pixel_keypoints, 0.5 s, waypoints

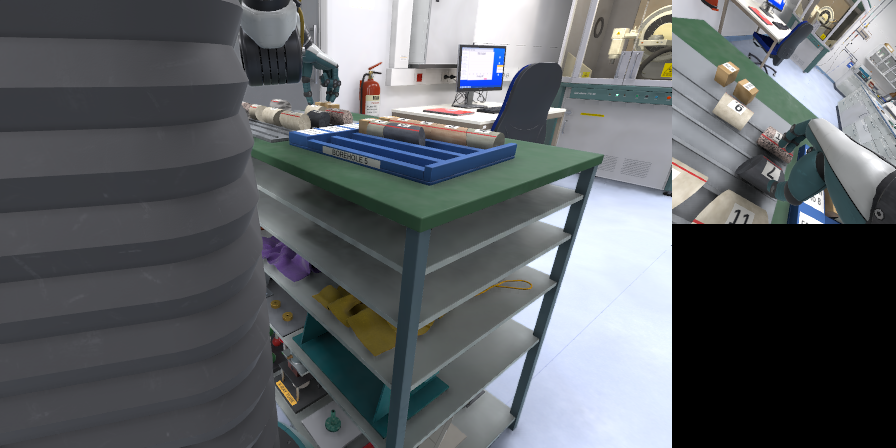R -42 -343 977, 5 89 45, 78 -32 55, 51, tips 15 14 124, 24 79 126, 6 80 126, -10 40 66, -21 39 60. Base. Camera 1060, 1 -91 -41

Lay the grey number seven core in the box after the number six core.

R476238500468314500493308500t499499500i500500500m500501499r500500499l501500499 B500500500
